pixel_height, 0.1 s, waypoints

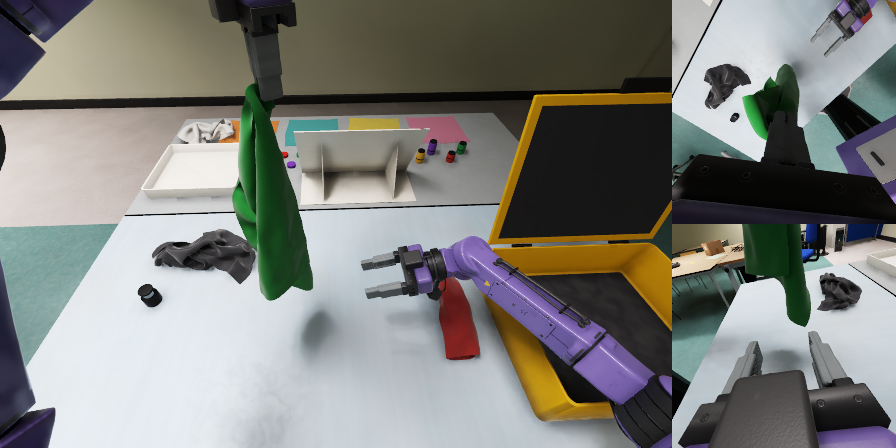R 71 540 362, -96 26 -6, -6 -1 100, 60. L -87 153 394, 0 100 0, 55 0 -84, 2. Base. Head 9 46. Camera 720, 0 72 70, 100 0 0

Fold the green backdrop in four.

R369277180499500499500 L268087567500500500500 B500500499 E499503
